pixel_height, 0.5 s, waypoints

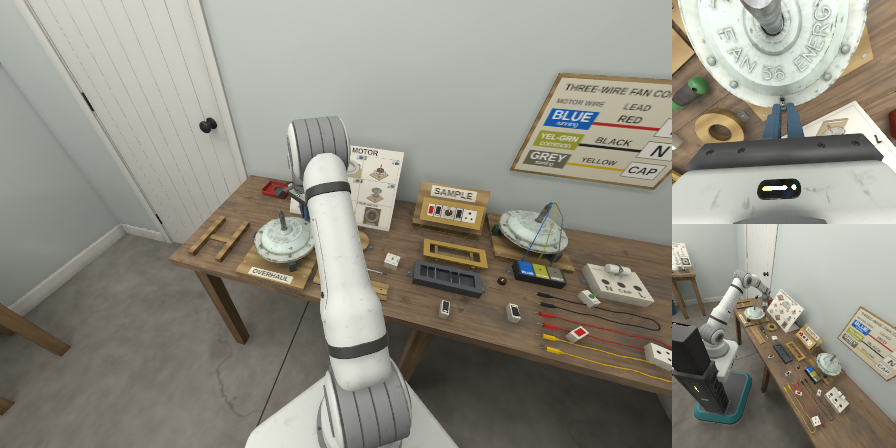R -109 625 721, -1 100 0, -72 -1 69, 8. Base. Head -35 43. Camera 706, 0 68 74, 100 0 0

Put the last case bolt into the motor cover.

R305217068500500500492 B500500500
